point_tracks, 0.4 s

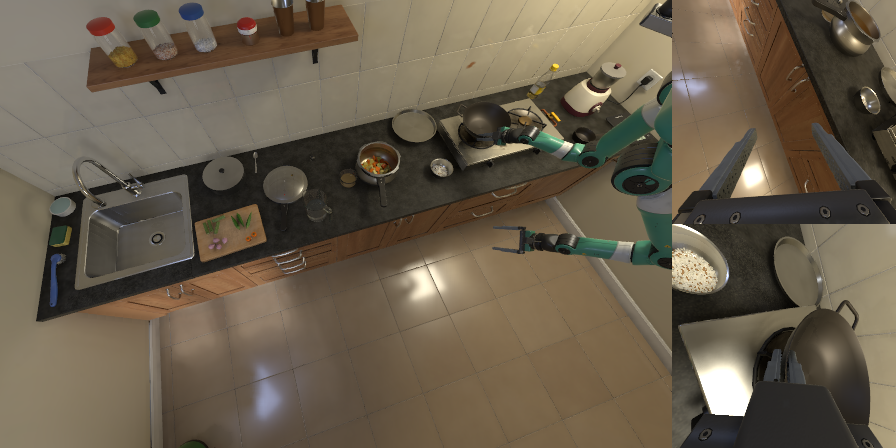R 749 -450 1359, -38 -25 89, 13 -97 -22, 8. L 703 62 1147, -52 -4 85, 1 -100 -5, 80. Base. Camera 1389, 0 -41 -91
0: (501.0, 135.4, 1.253)
1: (478.5, 139.2, 1.362)
2: (479.8, 133.6, 1.356)
10: (526.8, 239.8, 1.045)
11: (495.8, 225.7, 1.144)
12: (494.9, 248.4, 1.149)
base: (0.000, 0.000, 0.000)

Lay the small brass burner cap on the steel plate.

0: (502.0, 135.8, 1.252)
1: (478.5, 141.7, 1.363)
2: (481.3, 131.0, 1.351)
10: (526.8, 239.7, 1.045)
11: (495.8, 225.6, 1.145)
12: (494.9, 248.4, 1.149)
